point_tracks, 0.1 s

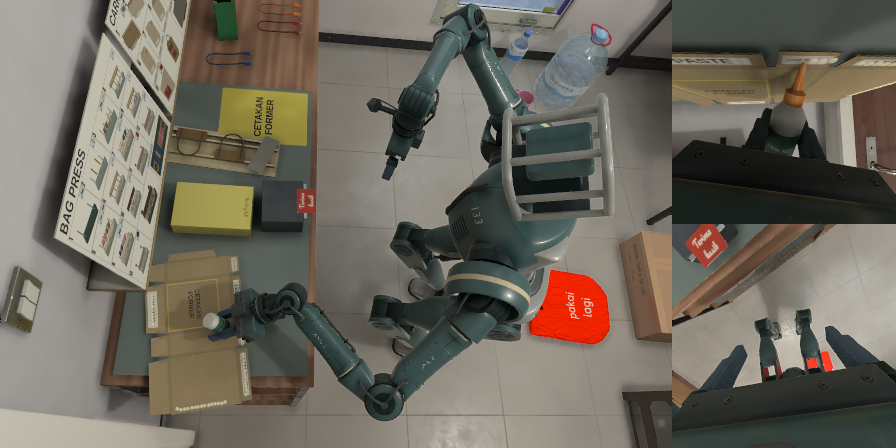R 140 -166 1205, -12 39 91, 32 -86 41, 110. L -286 246 1170, -89 38 25, 17 79 -58, 34. Base. Camera 1259, 12 -39 -91
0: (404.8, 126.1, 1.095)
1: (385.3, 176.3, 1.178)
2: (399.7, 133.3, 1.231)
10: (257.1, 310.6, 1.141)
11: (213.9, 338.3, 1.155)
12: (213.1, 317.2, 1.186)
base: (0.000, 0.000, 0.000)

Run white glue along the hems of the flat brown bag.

0: (404.7, 126.2, 1.095)
1: (385.3, 176.4, 1.178)
2: (399.7, 133.3, 1.231)
10: (256.5, 304.8, 1.145)
11: (213.3, 331.2, 1.161)
12: (212.8, 312.1, 1.190)
